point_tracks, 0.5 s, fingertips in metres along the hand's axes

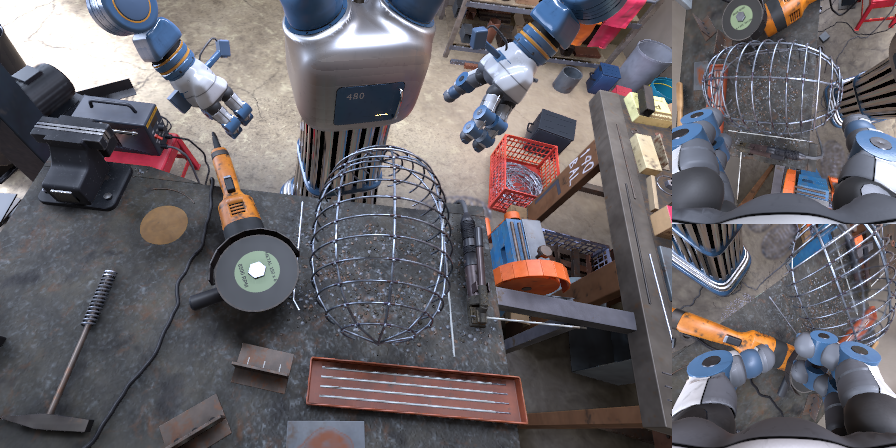R -188 -184 633, 46 50 74, 68 34 -65, 15, tips 0 -20 107, 15 18 109, -15 18 109. L 218 -188 593, -57 57 59, -6 -75 66, 112, tips 0 68 116, 15 -66 117, -15 -66 117. Camera 739, 8 -50 -86
0: (178.3, 65.2, 0.544)
1: (225.9, 119.2, 0.644)
2: (235.4, 122.2, 0.621)
3 thumb: (0.000, -0.020, 0.107)
4 index: (0.015, 0.018, 0.109)
5 middle: (-0.015, 0.018, 0.109)
10: (527.8, 50.0, 0.522)
11: (453.1, 91.8, 0.637)
12: (477.1, 134.1, 0.550)
13 thumb: (0.000, 0.068, 0.116)
14 index: (0.015, -0.066, 0.117)
15 middle: (-0.015, -0.066, 0.117)

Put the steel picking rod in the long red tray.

0: (220.4, 75.6, 0.565)
1: (243.9, 130.8, 0.669)
2: (259.8, 133.1, 0.654)
3 thumb: (0.000, -0.021, 0.108)
4 index: (0.015, 0.019, 0.109)
5 middle: (-0.015, 0.019, 0.109)
10: (526.1, 51.5, 0.521)
11: (452.5, 93.3, 0.637)
12: (475.4, 135.9, 0.550)
14 index: (0.015, -0.067, 0.118)
15 middle: (-0.015, -0.067, 0.118)
